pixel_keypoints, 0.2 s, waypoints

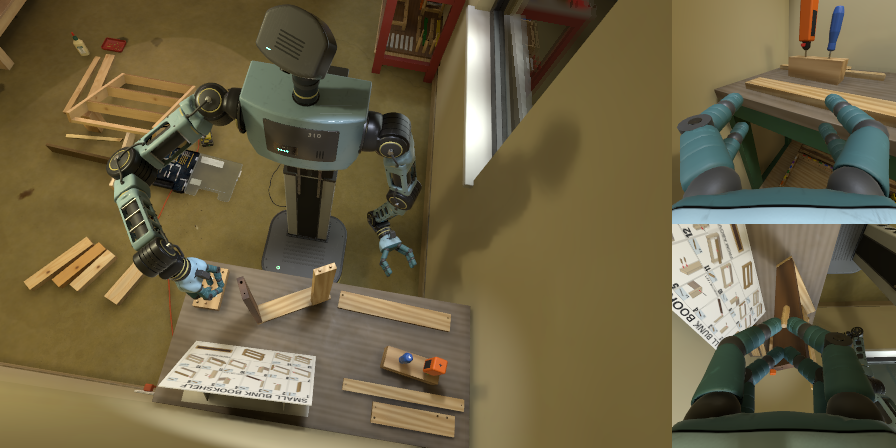R -326 166 1035, 31 43 85, 15 -90 40, 3, tips 18 -9 131, 19 10 132, -19 6 130, -19 -7 130. L 245 166 1476, 36 87 -33, -93 31 -20, 84, tips 19 50 131, 19 -51 131, -19 -50 131, -19 50 131. Base. Camera 1441, 8 -40 -91

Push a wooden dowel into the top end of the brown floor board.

R366557462391589464394581461t500507498i500489496m500494498r500506498 L550522500552569501574558499t500501501i500500500m500500500 B500500500
